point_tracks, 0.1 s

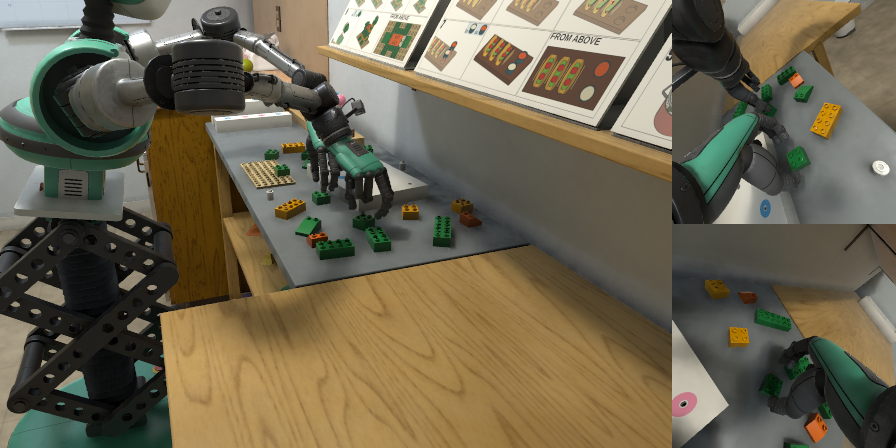R 60 -33 1072, 2 92 40, 77 24 -59, 52, tips 15 13 125, 24 80 126, 7 80 125, -10 40 66, -22 39 59. L -31 -94 1198, 0 92 39, -39 -36 85, 52, tips 15 -13 124, 24 -80 125, 6 -80 125, -10 -40 66, -21 -39 60. Base. Camera 1267, -1 -91 -40
0: (366.0, 146.2, 1.023)
1: (351.4, 202.1, 1.093)
2: (381.0, 210.4, 1.051)
3: (0.015, 0.013, 0.125)
4: (0.024, 0.080, 0.126)
5: (0.007, 0.080, 0.125)
6: (-0.010, 0.040, 0.066)
7: (-0.022, 0.039, 0.059)
10: (320.0, 125.4, 1.151)
11: (314.9, 175.2, 1.229)
12: (327.0, 185.0, 1.168)
13: (0.015, -0.013, 0.124)
14: (0.024, -0.080, 0.125)
15: (0.006, -0.080, 0.125)
16: (-0.010, -0.040, 0.066)
17: (-0.021, -0.039, 0.060)
base: (0.000, 0.000, 0.000)

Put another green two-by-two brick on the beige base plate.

0: (365.9, 146.3, 1.024)
1: (351.3, 202.2, 1.093)
2: (380.9, 210.5, 1.051)
3: (0.015, 0.013, 0.124)
4: (0.024, 0.081, 0.126)
5: (0.007, 0.081, 0.125)
7: (-0.021, 0.039, 0.059)
10: (320.1, 130.8, 1.155)
11: (315.8, 180.8, 1.229)
12: (326.3, 189.4, 1.176)
13: (0.015, -0.019, 0.124)
14: (0.024, -0.075, 0.125)
15: (0.006, -0.075, 0.125)
16: (-0.010, -0.040, 0.067)
